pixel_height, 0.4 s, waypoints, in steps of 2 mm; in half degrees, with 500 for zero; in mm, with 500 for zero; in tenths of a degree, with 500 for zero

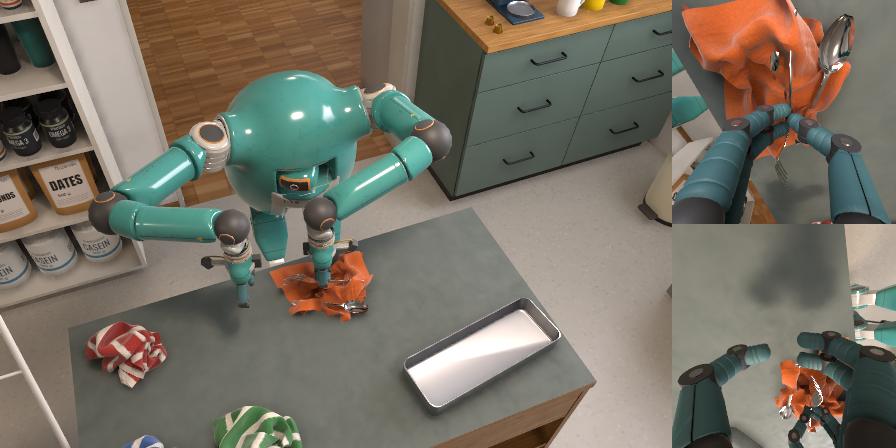R -215 1143 784, 0 100 1, -6 -1 100, 26, tips 0 -22 130, 12 21 131, -12 21 130. L -40 1175 848, 0 100 1, 5 1 -100, 0, tips 0 12 145, 12 -1 146, -12 0 145. Base. Camera 2101, -1 76 66, 100 1 0

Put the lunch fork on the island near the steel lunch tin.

R242292480t500500500i500500500m500500500 L321276463500500500500t500469480i500525484m500523485 B500500500
